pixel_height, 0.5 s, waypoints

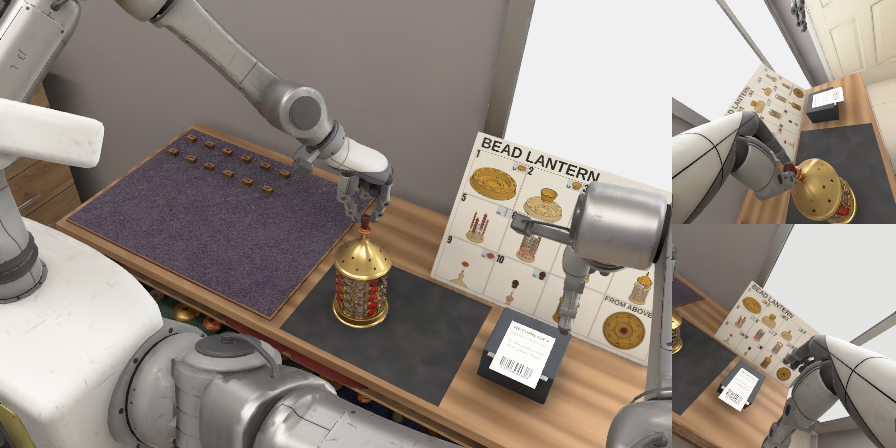R 318 618 567, 0 100 0, 50 1 86, 104, tips 9 -10 133, 25 112 135, 6 113 135, -11 113 131. L 62 709 818, 3 100 1, -100 3 -8, 5, tips 16 -35 134, 17 -63 136, 7 -48 68, -11 -46 60. Base. Camera 939, 1 67 75, 100 -2 0

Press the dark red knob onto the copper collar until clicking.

R572290322t500500500i500500500m500500500r500500500 L365216226500500500495t503470488i505527486m500500501r500500500 B500500500
